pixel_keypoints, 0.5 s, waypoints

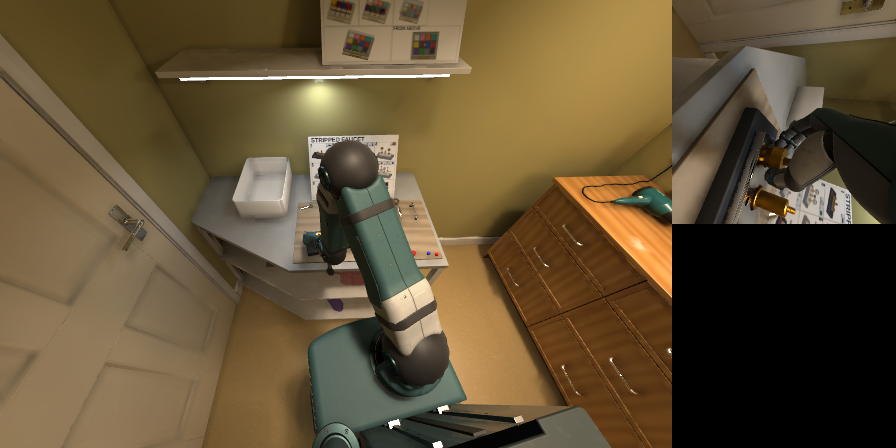R -70 57 913, 23 -9 97, -95 -25 20, 32, tips 15 22 124, 24 69 126, 6 69 126. Base. Head -12 52. Camera 821, 0 -62 -78

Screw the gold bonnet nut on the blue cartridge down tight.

R472514503486521501478516500t502517496i499491498m500491497 B500500500
